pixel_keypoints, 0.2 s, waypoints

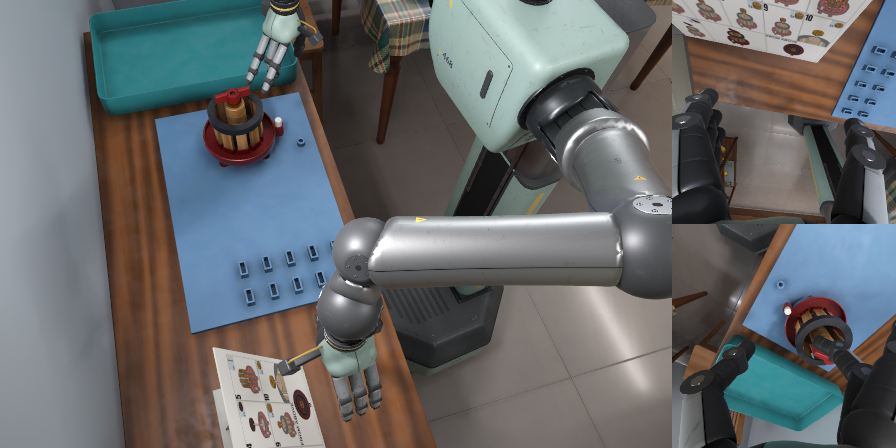R -110 -363 1230, -5 49 87, -58 69 -43, 61, tips 0 -40 145, 23 103 129, 0 38 147, -23 101 131. L 7 211 843, -4 49 87, -40 -80 44, 126, tips 0 76 145, 23 -74 147, 0 -74 147, -23 -74 147. Base. Camera 1183, 4 -49 -87

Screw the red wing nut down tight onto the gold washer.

done
